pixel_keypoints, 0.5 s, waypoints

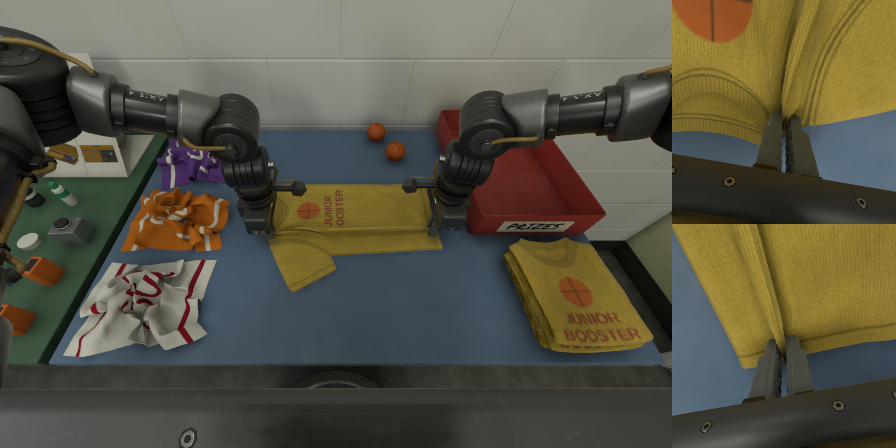R 233 13 661, 0 58 81, 0 -81 58, 7. L -158 20 656, 0 58 81, 0 81 -58, 6. Base. Head 0 54. Camera 1359, 0 -58 -81

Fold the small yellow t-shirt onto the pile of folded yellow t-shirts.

R613450487597506492596496486 L420455485432510490433501484 B500500500 E500500
